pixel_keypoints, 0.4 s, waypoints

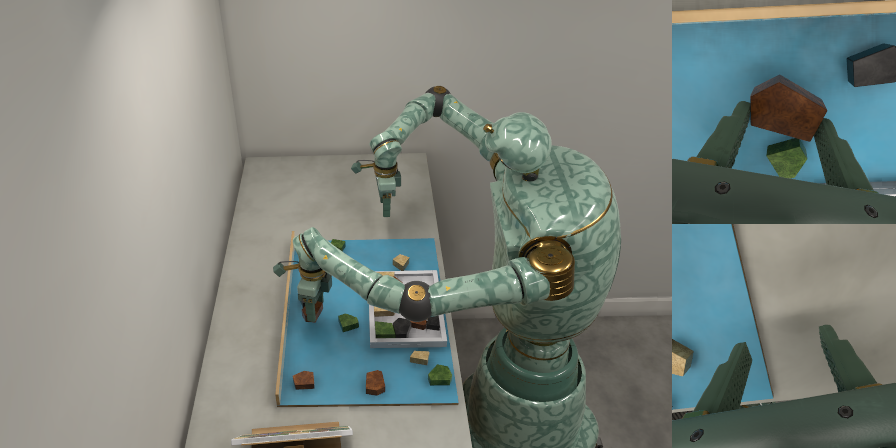R 147 -54 2116, 4 78 62, -6 -62 79, 61. L -53 217 1829, 4 79 62, 28 -60 75, 58. Base. Camera 1379, -4 -78 -62

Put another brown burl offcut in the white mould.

R548422500 L499569498496607496505634500 B500500500
